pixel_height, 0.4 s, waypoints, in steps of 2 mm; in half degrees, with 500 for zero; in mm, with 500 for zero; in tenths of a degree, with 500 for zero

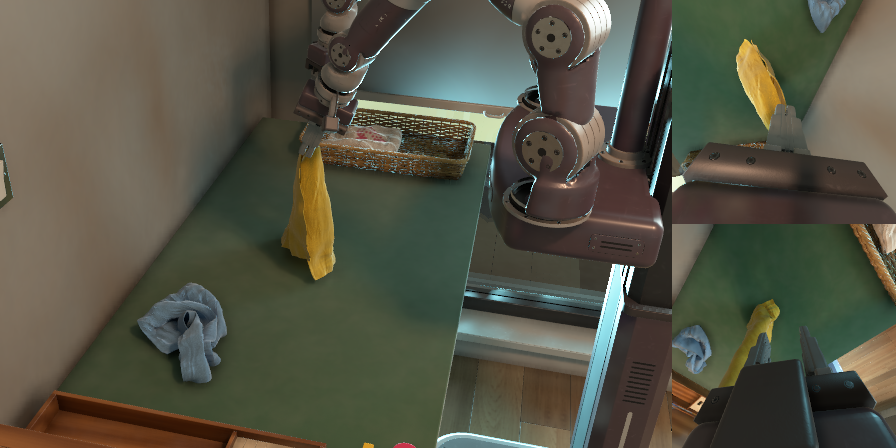R -5 684 1567, -10 99 3, 73 5 68, 43. L -36 676 1345, -33 91 25, -92 -37 14, 2. Base. Camera 1744, 1 53 85, 100 -2 0

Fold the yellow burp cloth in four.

R326108522508467508500 L303140543492502494498 B500500500
